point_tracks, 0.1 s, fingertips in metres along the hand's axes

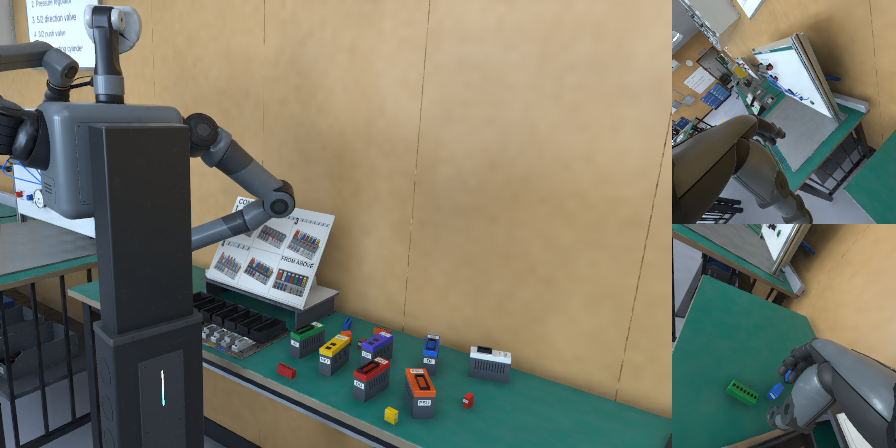R -550 181 1709, -5 97 23, -32 -23 92, 47, tips 16 15 123, 26 78 124, 6 78 125, -13 40 66. L -864 -296 1636, -5 97 24, 68 20 -70, 96, tips 17 13 122, 29 -106 123, 6 -107 125, -18 -107 121. Base. Camera 694, 4 -97 -24
0: (167.0, 243.0, 1.681)
1: (168.3, 281.4, 1.678)
2: (167.9, 274.7, 1.739)
3 thumb: (0.016, 0.015, 0.123)
4 index: (0.026, 0.078, 0.124)
5 middle: (0.006, 0.078, 0.125)
6 ring: (-0.013, 0.040, 0.066)
10: (58.1, 90.2, 1.608)
11: (67.2, 130.9, 1.596)
12: (55.6, 128.0, 1.677)
13 thumb: (0.017, 0.013, 0.122)
14 index: (0.029, -0.106, 0.123)
15 middle: (0.006, -0.107, 0.125)
16 ring: (-0.018, -0.107, 0.121)
base: (0.000, 0.000, 0.000)

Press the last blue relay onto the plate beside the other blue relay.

0: (173.0, 242.1, 1.728)
1: (176.6, 279.3, 1.729)
2: (170.8, 273.3, 1.783)
4 index: (0.027, 0.078, 0.124)
10: (58.1, 90.2, 1.608)
11: (67.1, 130.9, 1.596)
12: (55.6, 128.0, 1.677)
